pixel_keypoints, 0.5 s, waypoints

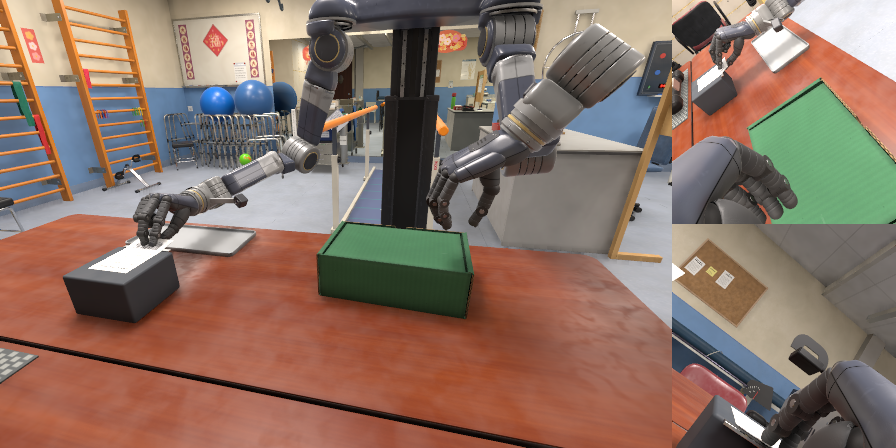R -348 32 610, -18 83 -52, -14 -55 -82, 0, tips 15 38 124, 24 53 126, 6 53 125, -10 40 65, -21 39 59. L 195 -11 503, 4 89 45, 96 9 -27, 24, tips 15 -27 124, 21 -67 125, 4 -66 125, -12 -67 122, -28 -69 109. Base. Camera 1052, -2 -93 -38

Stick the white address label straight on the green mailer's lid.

R344450499319526496315520504t500506499i499494497m500498499r500500494l500500495 L635372499640490498607486500t500500500i500500500m500500500r500500500l500500500 B500500500
